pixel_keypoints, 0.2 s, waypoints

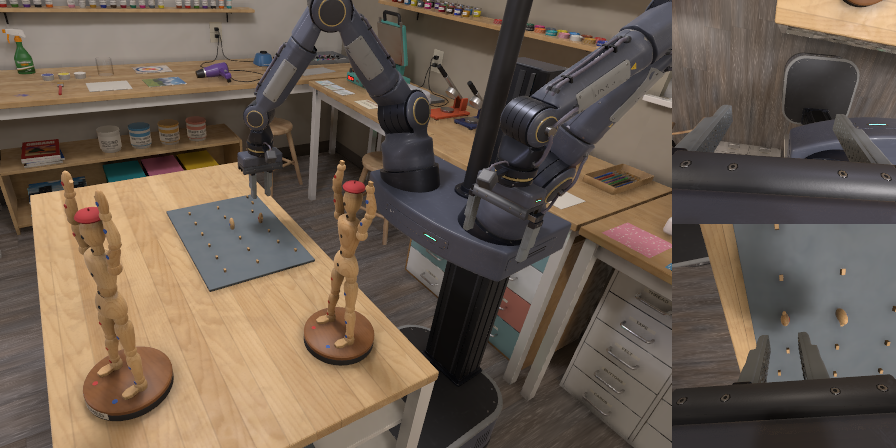R -210 -88 1274, -7 85 52, -85 22 -47, 30. L 294 26 847, -7 85 52, -58 -46 67, 110. Base. Camera 707, 7 -85 -52

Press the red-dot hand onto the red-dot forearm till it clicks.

R424406512433462511416467511 L674433500629496500686546500 B500500500
